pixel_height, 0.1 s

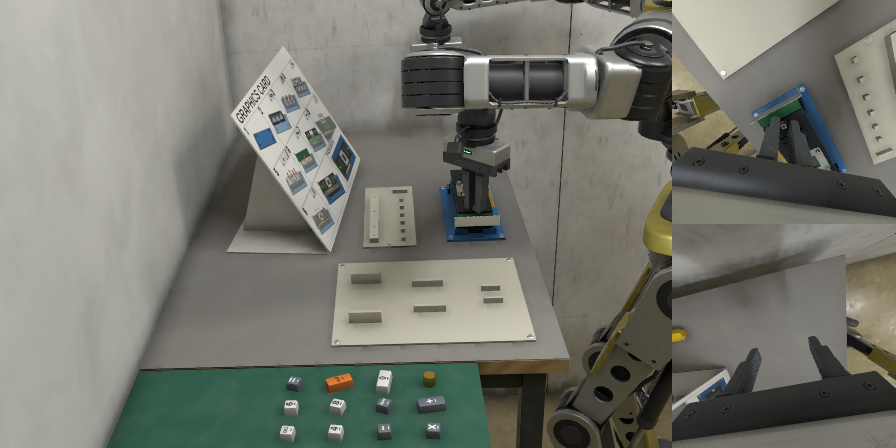R 184 601 1760, 0 100 0, 100 0 -4, 67. L 205 658 1317, 0 100 0, -69 0 72, 13. Base. Camera 722, -3 46 89, 100 7 0

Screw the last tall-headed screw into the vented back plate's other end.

R435093121500500500500 L474202064500499500500 B500500500
